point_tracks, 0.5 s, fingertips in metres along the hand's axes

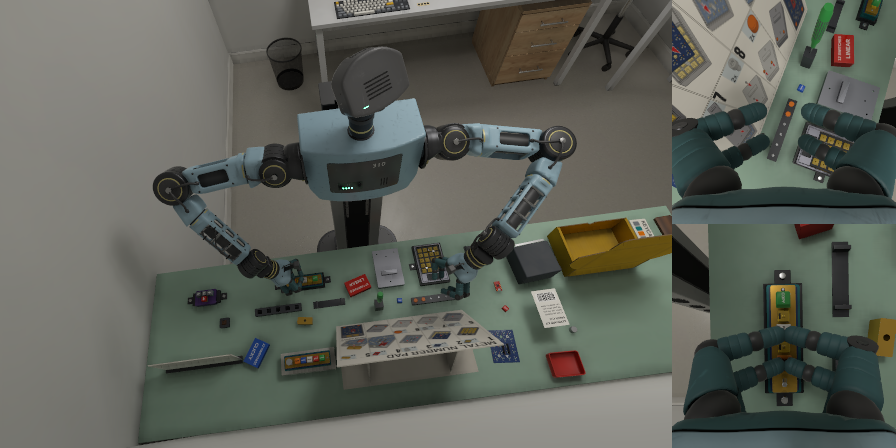R -123 190 1247, 56 33 76, 11 88 -46, 0, tips 19 -6 109, 19 7 110, -19 7 109, -19 -7 109. L 306 184 1084, -50 61 61, -44 -79 43, 29, tips 19 22 109, 19 -23 109, -19 -22 109, -19 23 109. Base. Camera 2055, -6 -45 -89
0: (275.0, 270.4, 1.156)
1: (298.9, 275.5, 1.252)
2: (299.2, 281.1, 1.243)
3 thumb: (0.019, -0.006, 0.109)
4 index: (0.019, 0.007, 0.110)
5 middle: (-0.019, 0.007, 0.109)
6 ring: (-0.019, -0.007, 0.109)
10: (467.0, 262.9, 1.010)
11: (433.3, 277.9, 1.094)
12: (442.5, 292.1, 1.073)
13 thumb: (0.019, 0.022, 0.109)
14 index: (0.019, -0.023, 0.109)
15 middle: (-0.019, -0.022, 0.109)
16 ring: (-0.019, 0.023, 0.109)
base: (0.000, 0.000, 0.000)

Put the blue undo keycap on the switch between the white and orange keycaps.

0: (276.7, 271.3, 1.166)
1: (300.2, 276.3, 1.262)
2: (300.6, 281.9, 1.252)
3 thumb: (0.019, -0.004, 0.108)
4 index: (0.019, 0.003, 0.107)
5 middle: (-0.019, 0.004, 0.107)
6 ring: (-0.019, -0.004, 0.107)
10: (467.1, 262.8, 1.011)
11: (433.4, 277.9, 1.094)
12: (442.7, 292.1, 1.073)
16 ring: (-0.019, 0.022, 0.109)
